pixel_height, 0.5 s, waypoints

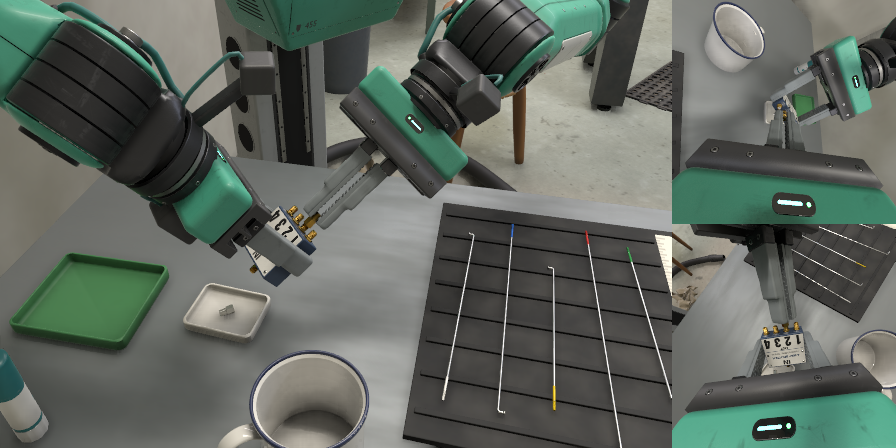R -56 337 393, 51 82 26, 46 0 -89, 54. L -17 312 405, -73 57 -38, -68 -62 38, 5. Camera 447, -1 63 78, 100 2 0

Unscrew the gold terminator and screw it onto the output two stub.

R280239110500500500490 L322208135509493505513
